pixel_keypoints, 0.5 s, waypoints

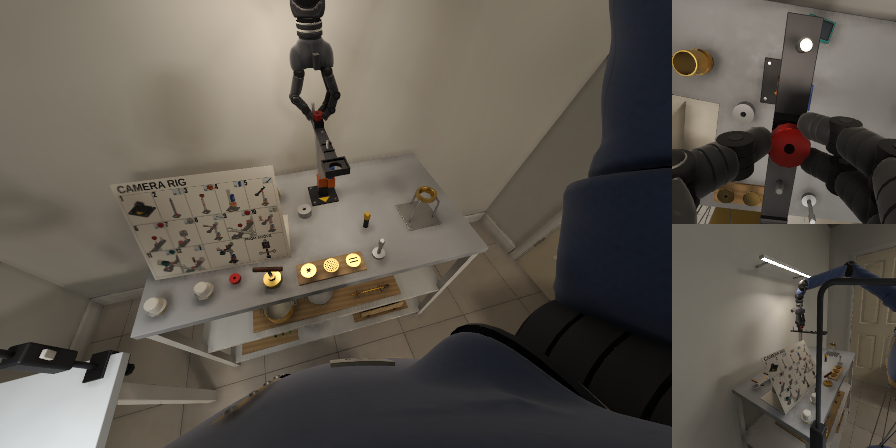R -60 -334 668, 1 62 79, 94 -26 20, 19, tips 0 -20 176, 15 19 177, -15 24 177. Base. Camera 659, 0 -62 -79

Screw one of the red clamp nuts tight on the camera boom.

R475260502476329514482333488t500524489i500482492m500479493 B500500500
